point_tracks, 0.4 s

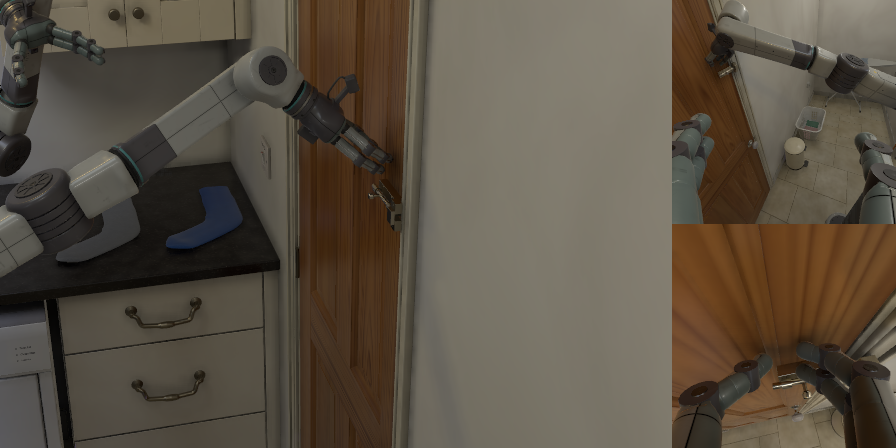R 69 -109 1813, 77 52 37, 12 44 -89, 21, tips 0 -19 146, 12 19 145, -12 18 147. L -486 -277 1974, 60 63 -49, -79 38 -48, 126, tips 0 75 145, 12 -74 147, -12 -74 147. Camera 2224, 1 -89 -45
0: (320.4, 114.2, 1.769)
1: (375.8, 150.9, 1.831)
2: (379.7, 160.7, 1.795)
3: (0.000, -0.019, 0.146)
4: (0.012, 0.019, 0.145)
5: (-0.012, 0.018, 0.147)
10: (27.4, 28.5, 2.033)
11: (20.6, 78.7, 1.939)
12: (96.1, 53.0, 2.009)
13: (0.000, 0.075, 0.145)
14: (0.012, -0.074, 0.147)
15: (-0.012, -0.074, 0.147)

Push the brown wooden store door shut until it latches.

0: (323.6, 116.1, 1.766)
1: (379.1, 151.7, 1.829)
2: (383.5, 161.7, 1.793)
4: (0.012, 0.020, 0.149)
10: (27.8, 28.5, 2.031)
11: (21.0, 78.9, 1.937)
12: (96.5, 53.2, 2.007)
